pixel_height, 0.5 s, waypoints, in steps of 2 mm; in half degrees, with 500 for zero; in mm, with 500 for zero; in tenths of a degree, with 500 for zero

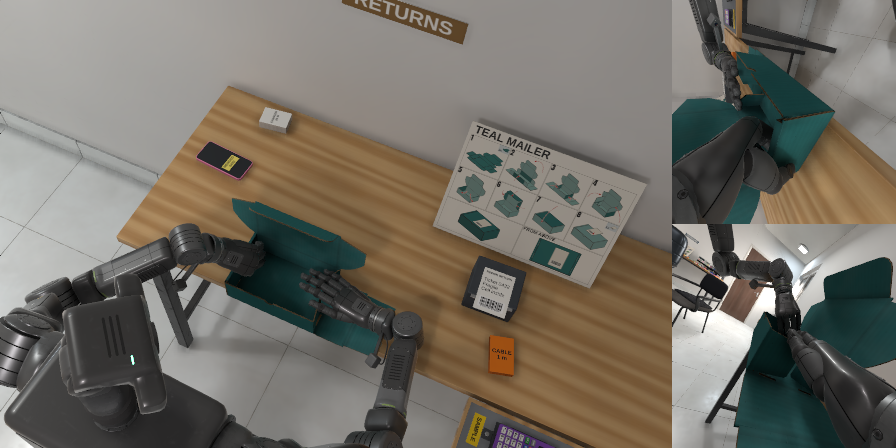R 52 1452 654, -54 81 25, -65 -58 49, 28, tips 49 106 74, 27 144 96, 4 153 102, -18 145 97, -40 121 86. L -139 1416 780, 14 75 64, -89 -19 42, 4, tips 16 -34 123, 22 -54 124, 4 -52 123, -12 -51 121, -28 -53 110. Base. Camera 2257, 4 85 53, 100 -5 0

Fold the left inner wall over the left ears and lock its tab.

R324314398496500500502t502498502i500500500m500500500r500500500l498492507 L245255420500500501496t501483494i498514495m500506498r501506499l500503500 B500500500
